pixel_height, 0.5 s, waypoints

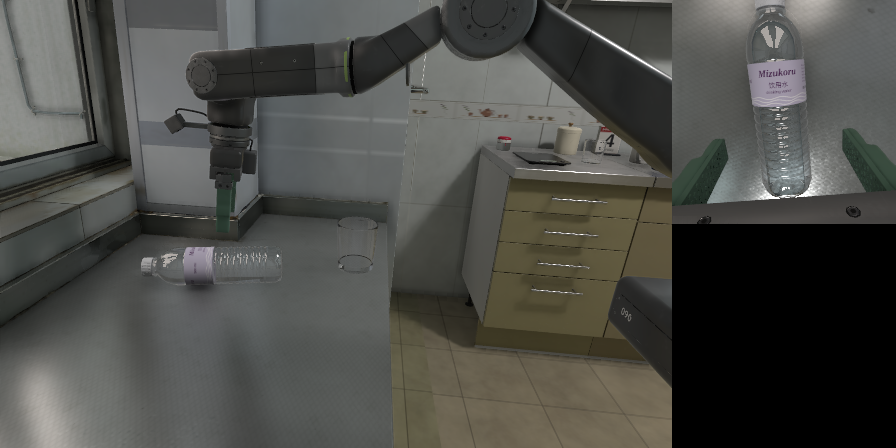R -179 236 692, -8 100 -1, -14 0 99, 96. Camera 362, 1 33 94, 100 -4 0

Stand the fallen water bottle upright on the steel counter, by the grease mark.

R218256048500499500500
